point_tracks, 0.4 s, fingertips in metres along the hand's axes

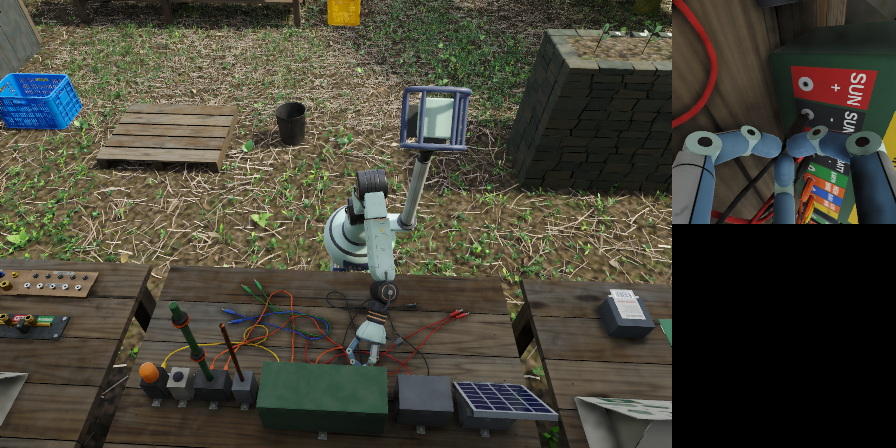R 81 453 1377, -29 94 -15, -62 -31 -72, 7, tips 0 -11 132, 10 6 132, -11 6 132. Base. Camera 1359, 0 -67 -74
0: (371.6, 330.6, 1.395)
1: (363.4, 368.7, 1.386)
2: (358.3, 368.1, 1.367)
3 thumb: (0.000, -0.011, 0.132)
4 index: (0.010, 0.006, 0.132)
5 middle: (-0.011, 0.006, 0.132)
base: (0.000, 0.000, 0.000)

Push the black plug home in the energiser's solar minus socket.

0: (371.6, 331.5, 1.393)
1: (362.7, 369.6, 1.382)
2: (359.0, 369.1, 1.367)
3 thumb: (0.000, -0.006, 0.132)
4 index: (0.004, 0.002, 0.133)
5 middle: (-0.006, 0.003, 0.132)
